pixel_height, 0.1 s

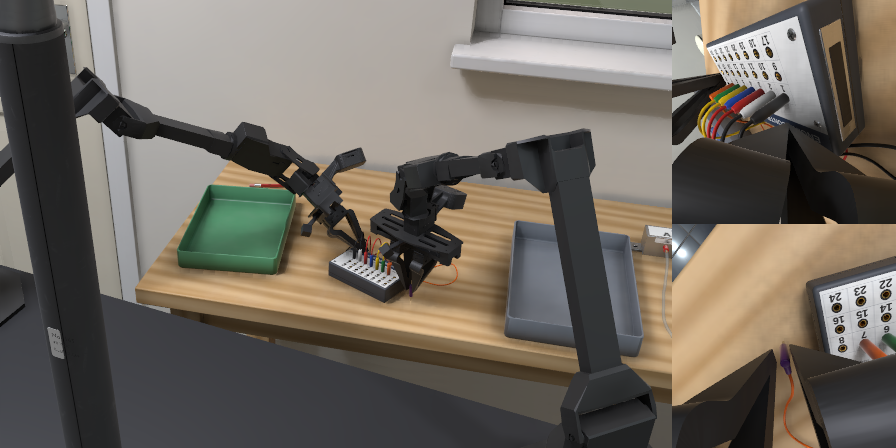R 145 775 1120, 5 100 5, -76 1 65, 11. L 68 766 1213, 72 59 -37, -9 60 79, 0. Camera 809, 1 51 86, 100 -3 0

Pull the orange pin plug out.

R412283034499500499509 L362245043
